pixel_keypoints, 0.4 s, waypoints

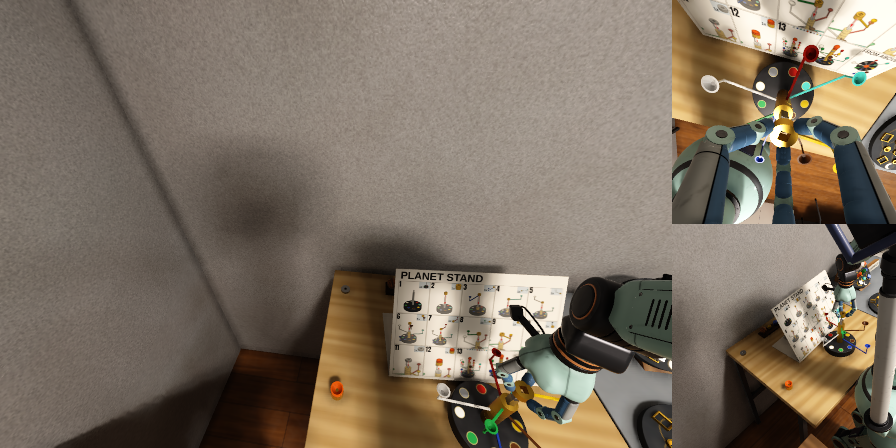R 351 308 453, 1 78 62, 94 20 -26, 27, tips 0 -21 146, 18 10 146, -19 10 146. Base. Camera 733, 0 -79 -61

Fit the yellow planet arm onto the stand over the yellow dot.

R718708517674743510693753519t500508497i489494495m511494495
